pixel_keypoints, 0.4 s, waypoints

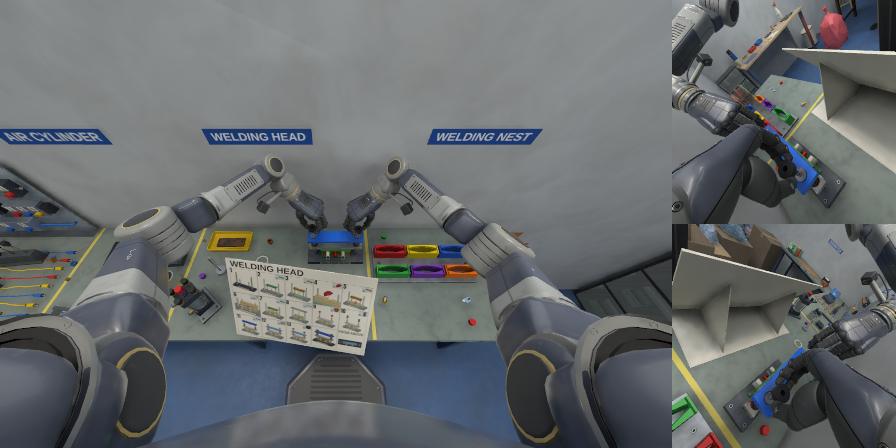R 78 16 756, 0 58 81, -94 27 -19, 20, tips 15 30 124, 24 64 125, 6 64 125, -10 43 55, -22 42 50. L -81 11 750, 0 58 82, -94 -27 19, 20, tips 15 -29 124, 24 -64 125, 6 -64 125, -10 -43 56, -22 -42 51. Base. Head 0 54. Camera 821, 0 -58 -82

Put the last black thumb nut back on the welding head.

R525471500525504498518507502t502516496i499492498m500492497r500499500l500500500 L472471508473504505479507509t503483495i498510497m500507497r500500500l500500500 B500500500
